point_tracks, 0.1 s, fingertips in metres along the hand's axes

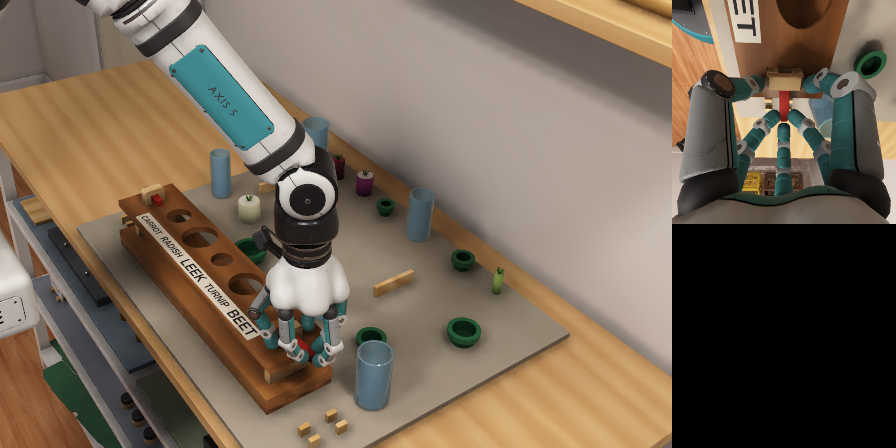R -36 161 1076, -1 83 56, 96 16 -22, 40, tips 0 -49 147, 46 -15 147, 8 9 148, -14 18 147, -11 -5 148. Base. Camera 1729, 4 -82 -58
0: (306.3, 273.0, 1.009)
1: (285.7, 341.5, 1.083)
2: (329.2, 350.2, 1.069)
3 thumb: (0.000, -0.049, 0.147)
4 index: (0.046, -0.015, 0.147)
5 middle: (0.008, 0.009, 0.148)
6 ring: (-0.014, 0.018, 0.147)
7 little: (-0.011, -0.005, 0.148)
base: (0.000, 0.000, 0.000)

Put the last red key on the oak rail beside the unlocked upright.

0: (303.1, 270.0, 1.013)
1: (288.1, 339.4, 1.085)
2: (320.5, 345.9, 1.076)
4 index: (0.045, -0.014, 0.146)
5 middle: (0.001, 0.001, 0.143)
6 ring: (-0.014, 0.019, 0.147)
7 little: (-0.002, 0.000, 0.143)
